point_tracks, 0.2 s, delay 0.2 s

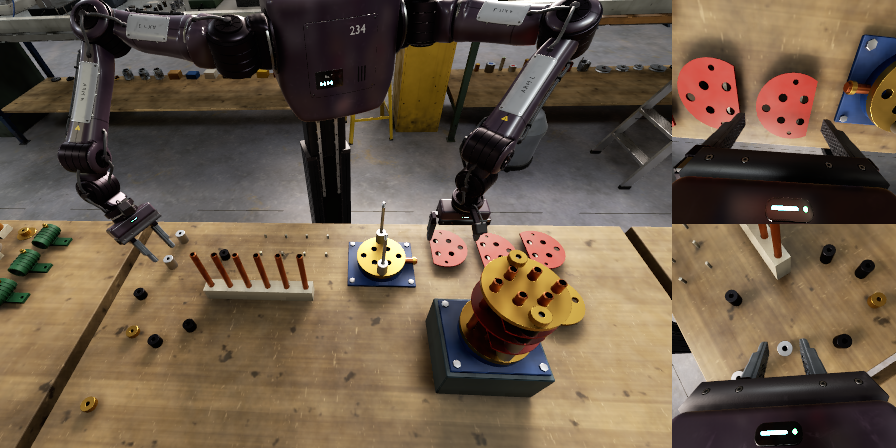R -463 71 855, 47 76 46, -51 65 -55, 44. L 309 30 852, 5 61 79, -100 -1 7, 110. Base. Camera 736, -4 -67 -75
0: (126.2, 215.0, 0.800)
1: (170.3, 241.3, 0.873)
2: (150.7, 258.2, 0.837)
10: (464.0, 204.5, 0.757)
11: (426.9, 234.1, 0.856)
12: (477.0, 234.6, 0.848)
base: (0.000, 0.000, 0.000)

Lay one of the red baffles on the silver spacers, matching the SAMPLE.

0: (126.6, 215.1, 0.800)
1: (170.7, 241.4, 0.873)
2: (151.1, 258.3, 0.837)
10: (460.9, 214.2, 0.781)
11: (425.2, 241.6, 0.881)
12: (474.0, 242.4, 0.871)
